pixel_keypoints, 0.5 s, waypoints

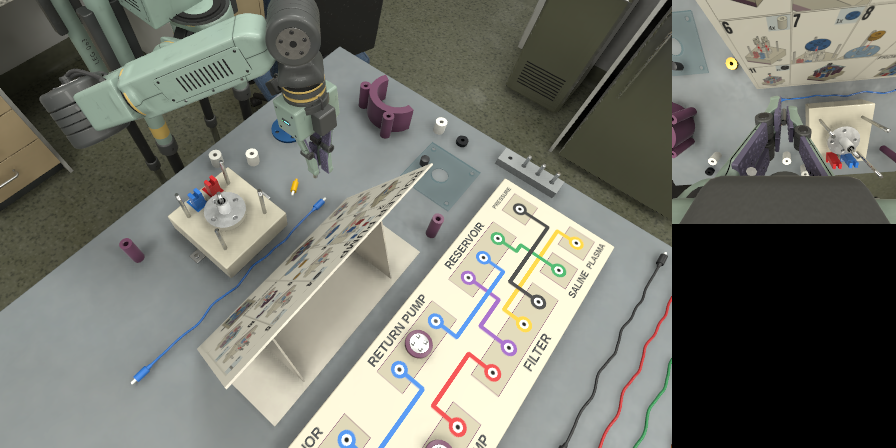R -32 -106 734, 9 57 82, -71 61 -35, 7. Base. Camera 783, 3 -47 -88

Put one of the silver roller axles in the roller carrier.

R374352450402430454391439458 B500500500
